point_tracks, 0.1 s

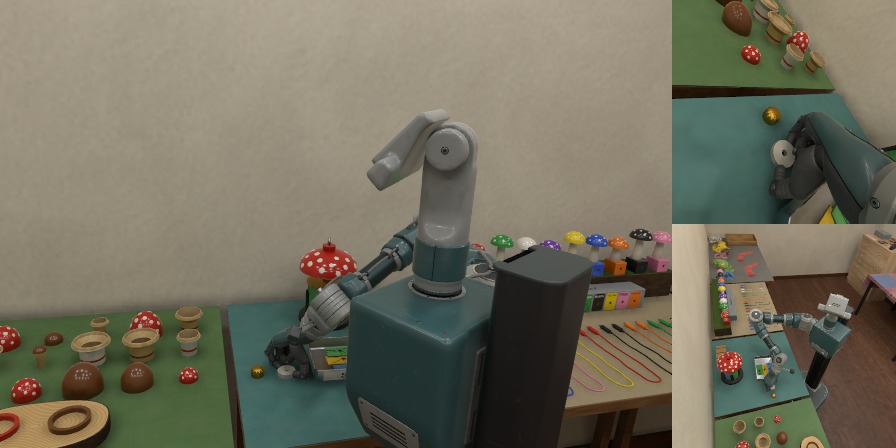R -110 336 1150, -5 96 29, -82 -20 54, 22, tips 16 20 106, 17 71 107, 6 44 74, -10 40 66, -21 39 59. Base. Camera 653, 5 -96 -29
0: (287.2, 325.1, 1.116)
1: (293.1, 376.7, 1.139)
2: (278.8, 370.0, 1.161)
3: (0.016, 0.020, 0.106)
4: (0.017, 0.071, 0.107)
5: (0.006, 0.044, 0.074)
6: (-0.010, 0.040, 0.066)
7: (-0.021, 0.039, 0.059)
base: (0.000, 0.000, 0.000)

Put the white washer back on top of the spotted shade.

0: (287.0, 325.1, 1.116)
1: (290.2, 375.5, 1.143)
2: (281.4, 371.3, 1.157)
3: (0.016, 0.025, 0.105)
4: (0.018, 0.065, 0.105)
5: (0.006, 0.044, 0.071)
6: (-0.010, 0.040, 0.063)
7: (-0.021, 0.039, 0.057)
